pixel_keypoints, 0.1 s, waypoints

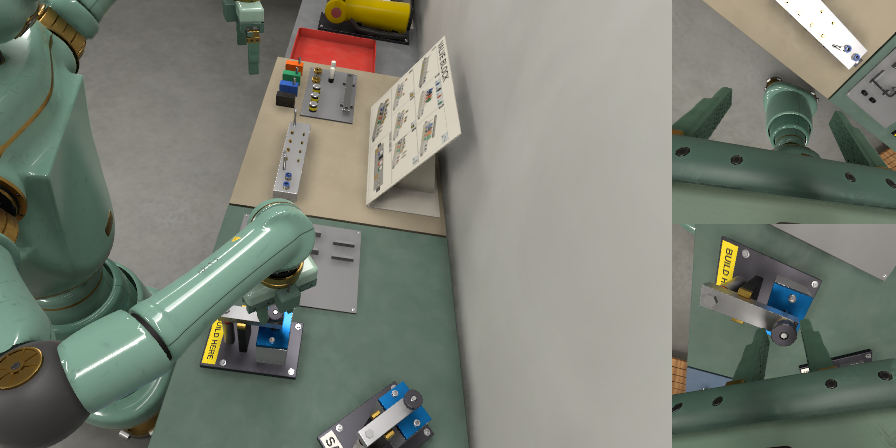R -100 142 707, -14 63 77, 86 -31 41, 36. L -193 -372 936, -13 63 76, 33 75 -57, 110. Base. Camera 1653, 13 -63 -76

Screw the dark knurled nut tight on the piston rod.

R442568500428648490450607509 L410160500 B500500500
